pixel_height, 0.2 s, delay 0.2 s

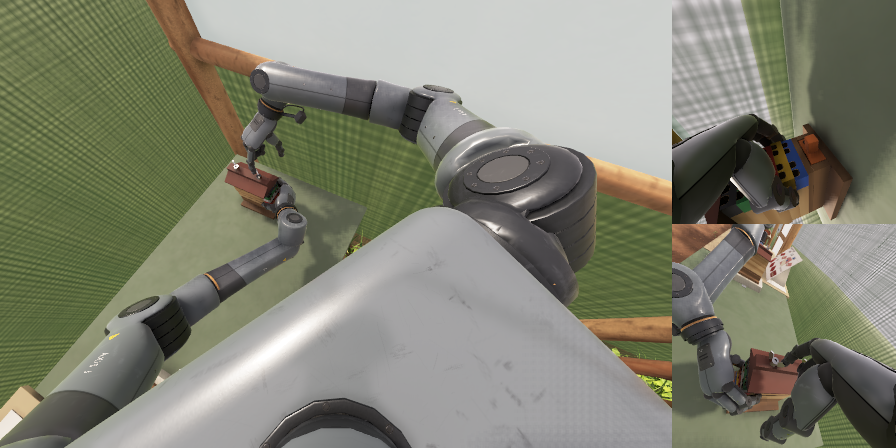R -209 532 460, 0 100 0, -82 0 -57, 54, tips 17 0 124, 28 98 124, 6 44 75, -13 40 67. L -221 664 410, -80 47 38, -43 0 -90, 51, tips 11 -11 123, 26 -77 125, 6 -80 124, -15 -78 121. Base. Camera 727, 0 91 42, 100 0 0

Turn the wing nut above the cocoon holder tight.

R273163193500500500497t500501500i499494501m500500500r500500499 L271197056499500500485t509460490i498519496m500510498r500505499 B500500500
